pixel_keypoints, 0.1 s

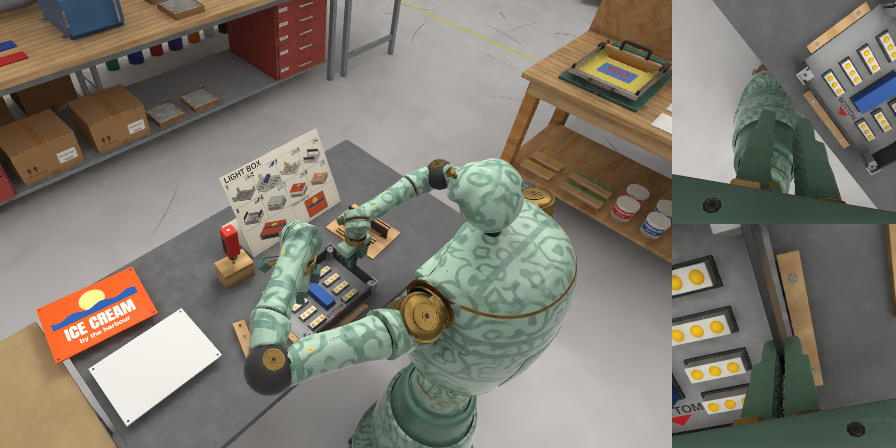R 53 132 1590, -5 68 73, 71 -49 51, 4. L -86 178 1186, -5 69 72, 10 -72 69, 15. Base. Camera 1305, 5 -68 -73

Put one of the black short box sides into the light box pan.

R518525505513562506516559503 B500500500
